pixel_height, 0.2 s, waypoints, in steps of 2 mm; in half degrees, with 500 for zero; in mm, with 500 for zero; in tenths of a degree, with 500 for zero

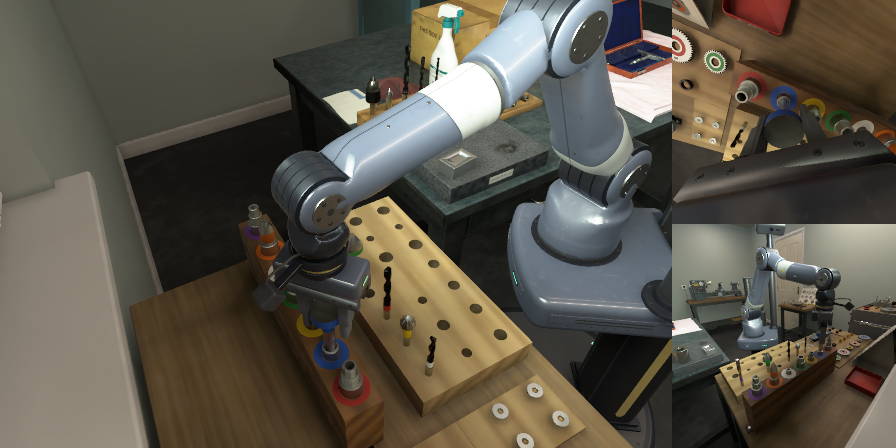R -45 523 380, -1 100 0, -92 -1 39, 43. Base. Camera 1506, -4 67 74, 100 6 0

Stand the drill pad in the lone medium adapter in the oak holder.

R328335475500500500488 B500500500
